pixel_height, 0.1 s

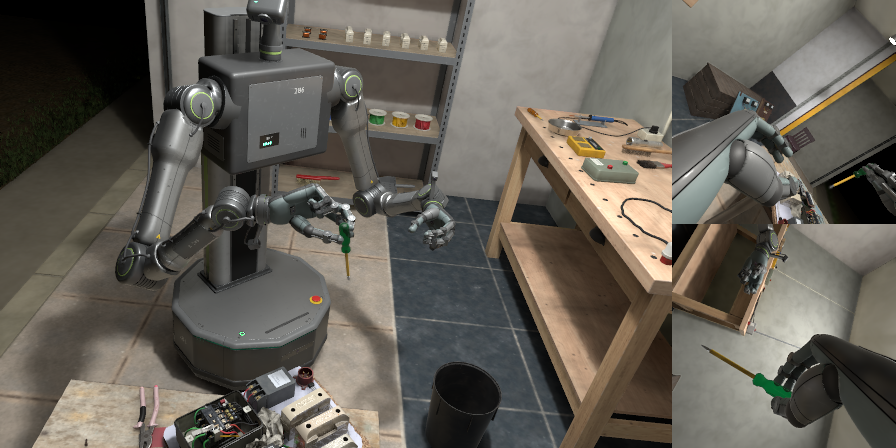R 75 583 943, 77 9 -63, 63 -27 73, 15, tips 18 38 148, 28 71 149, 8 71 149, -12 51 67, -26 50 61. L 304 721 1202, -70 0 -72, -71 -3 70, 31, tips 18 -31 149, 28 -80 149, 8 -80 149, -12 -48 78, -25 -46 71. Camera 1015, 5 51 86, 99 -10 0

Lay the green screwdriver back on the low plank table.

R312240433505525493485t502520494i498487495m500489495r499500500l501499501 L420232295500500500499t500499500i500501500m500500500r500500499l500500500
